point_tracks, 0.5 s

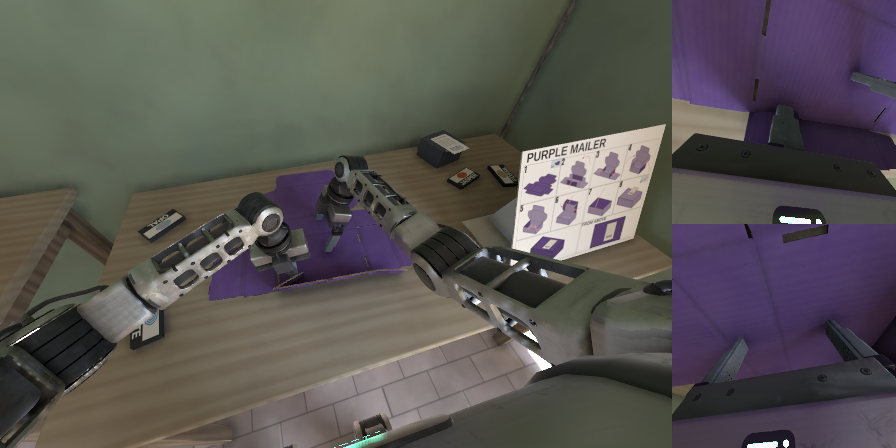R -35 20 691, -33 69 65, 25 73 -64, 109. L -102 114 582, 13 63 76, 96 -26 5, 0. Base. Head -15 49. Camera 1329, 0 -66 -75
0: (336.9, 198.1, 0.613)
1: (317.7, 214.0, 0.732)
2: (327.9, 248.3, 0.650)
10: (276.1, 242.3, 0.491)
11: (296.2, 270.1, 0.583)
12: (288.0, 272.4, 0.582)
base: (0.000, 0.000, 0.000)
head: (-0.262, 0.849)

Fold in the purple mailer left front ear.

0: (337.4, 196.4, 0.605)
1: (317.9, 213.5, 0.722)
2: (328.9, 246.9, 0.643)
10: (240.3, 238.0, 0.487)
11: (266.2, 265.9, 0.581)
12: (258.0, 268.2, 0.580)
